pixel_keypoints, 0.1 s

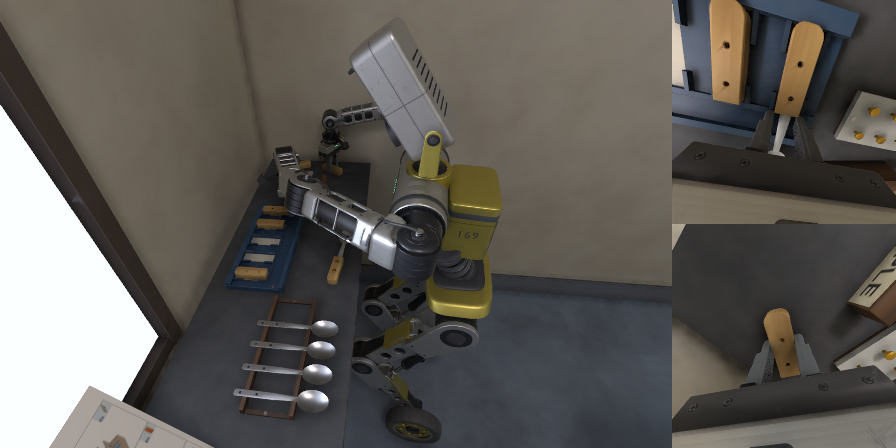R -15 -234 1442, 3 75 66, -61 54 -58, 29. L -151 -49 1208, 3 75 66, 12 -65 75, 28. Base. Camera 792, -3 -75 -66

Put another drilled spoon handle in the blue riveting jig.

R494372496498409494493415499 L452431495 B500500500
